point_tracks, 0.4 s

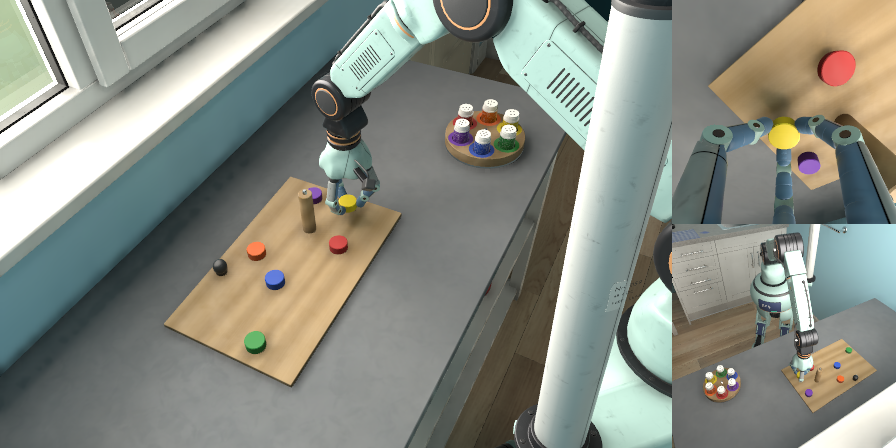R 23 -45 1160, 6 68 73, -100 -1 8, 29, tips 0 -23 146, 19 11 146, -19 11 146. Base. Camera 854, -6 -69 -72
0: (344.1, 152.2, 1.073)
1: (359.4, 199.9, 1.158)
2: (334.3, 199.7, 1.162)
3: (0.000, -0.023, 0.146)
4: (0.019, 0.011, 0.146)
5: (-0.019, 0.011, 0.146)
base: (0.000, 0.000, 0.000)

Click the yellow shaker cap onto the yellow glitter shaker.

0: (382.4, 121.5, 1.081)
1: (391.1, 172.3, 1.164)
2: (373.8, 170.5, 1.171)
3: (0.000, -0.009, 0.140)
4: (0.001, 0.000, 0.137)
5: (-0.003, 0.002, 0.137)
